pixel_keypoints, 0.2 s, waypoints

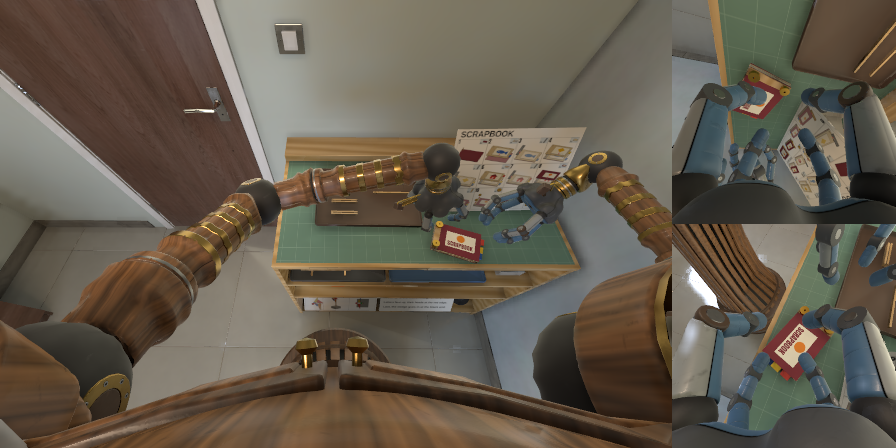R 480 12 792, -71 56 43, 17 -45 88, 70, tips 0 -45 179, 46 0 179, 0 45 179, -45 0 179. L 313 -39 813, 31 33 89, -83 -36 43, 71, tips 0 45 179, 45 0 179, 0 -46 179, -45 0 179. Base. Camera 848, 0 -50 -87

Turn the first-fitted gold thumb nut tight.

R696468496661513501651494492t500500500i499500500m500499500r500500500 L586459472579474473606486469t500500500i500500500m500501500r499500500 B500500500
